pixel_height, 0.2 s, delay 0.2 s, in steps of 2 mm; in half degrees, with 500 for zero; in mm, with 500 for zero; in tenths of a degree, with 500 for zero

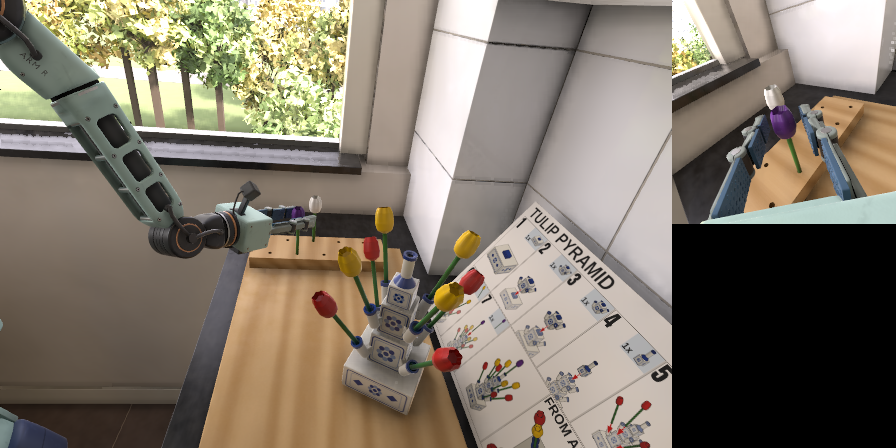R -51 408 710, 62 25 74, 77 0 -64, 44. Base. Camera 1468, 4 51 86, 100 -8 0

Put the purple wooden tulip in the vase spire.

R297216530500500500472
